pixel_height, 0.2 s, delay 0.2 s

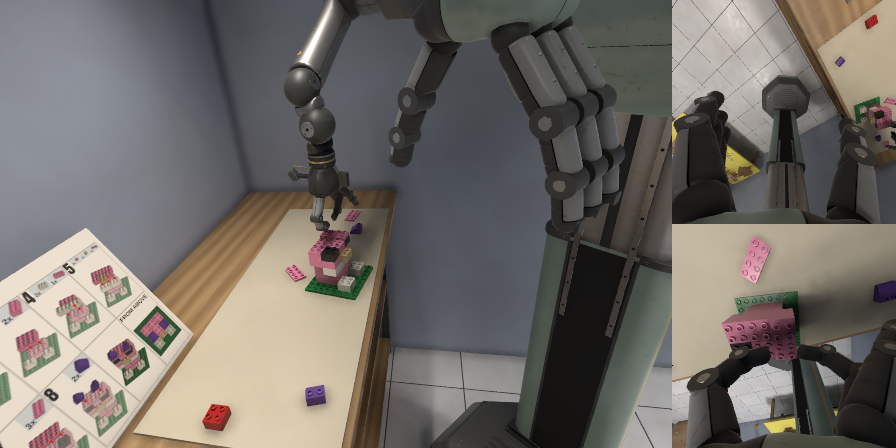R -59 414 792, 0 100 0, 43 0 90, 27, tips 0 -24 129, 23 103 129, 0 21 130, -23 102 130. L 92 103 263, 0 100 0, -61 0 79, 126, tips 0 76 145, 23 -74 147, 0 -74 147, -23 -74 147. Base. Camera 555, -5 46 88, 99 11 0

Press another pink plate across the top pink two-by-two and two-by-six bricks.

R303228129501526500500t500501499i500499500m500500500r500500500 L476166453500500500500 B500500500
